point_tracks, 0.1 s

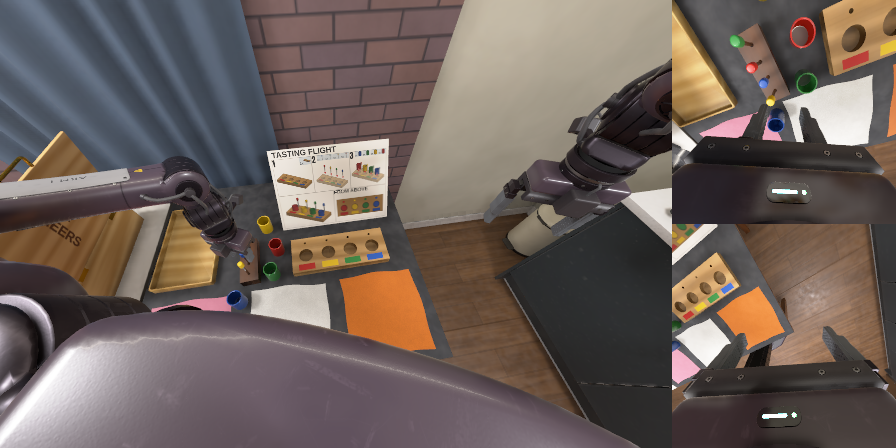R 352 -4 420, 0 55 83, 97 21 -14, 110. L -268 87 636, 0 55 83, 96 25 -16, 45. Base. Camera 754, 0 -55 -83
0: (582.0, 173.8, 0.319)
1: (486.2, 213.8, 0.428)
2: (561.5, 228.2, 0.411)
10: (223.2, 231.7, 0.536)
11: (250.9, 256.8, 0.631)
12: (230.5, 250.6, 0.641)
base: (0.000, 0.000, 0.000)

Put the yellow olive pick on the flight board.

0: (582.1, 173.7, 0.320)
1: (486.3, 213.7, 0.429)
2: (561.4, 228.1, 0.411)
10: (221.1, 234.6, 0.546)
11: (249.4, 257.3, 0.644)
12: (227.8, 254.4, 0.648)
